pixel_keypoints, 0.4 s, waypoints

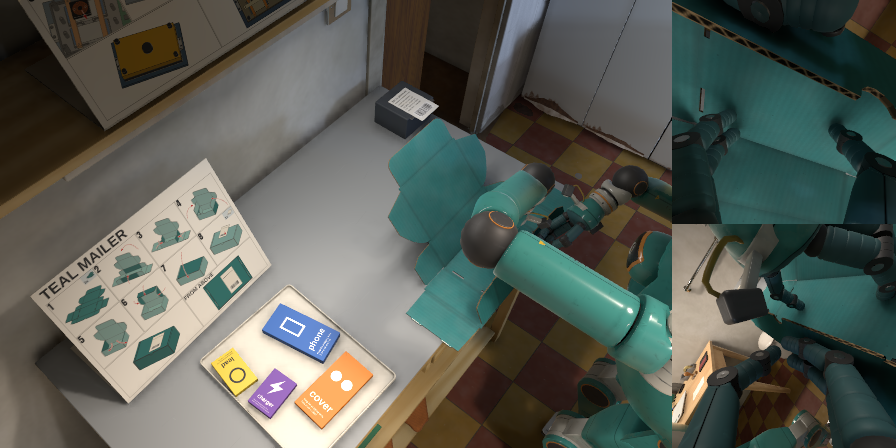R 464 51 1344, -78 62 11, -6 -24 97, 3, tips 0 -12 146, 12 5 145, -12 11 146. L 372 37 1406, -14 53 83, -34 76 -55, 101, tips 0 59 145, 12 -60 147, -12 -58 147. Base. Camera 2008, -1 -60 -80

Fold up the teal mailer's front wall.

R755494501712543497708537502t500500499i500506502m500501500 L675486506651553509660501503t500493501i500505500m500500500 B500500500
